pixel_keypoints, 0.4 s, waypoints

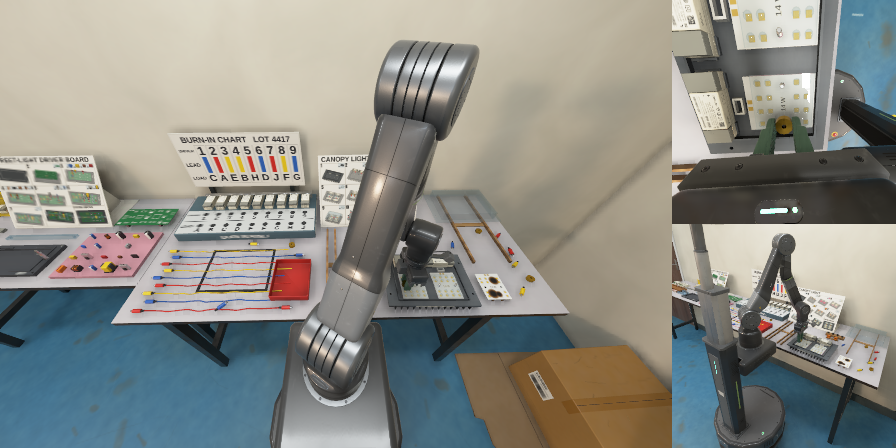R 229 192 730, 0 71 70, 4 70 -71, 22. Base. Head 0 45. Camera 709, 0 -71 -71

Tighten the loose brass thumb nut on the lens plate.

R578553501571582491565591510 B500500500
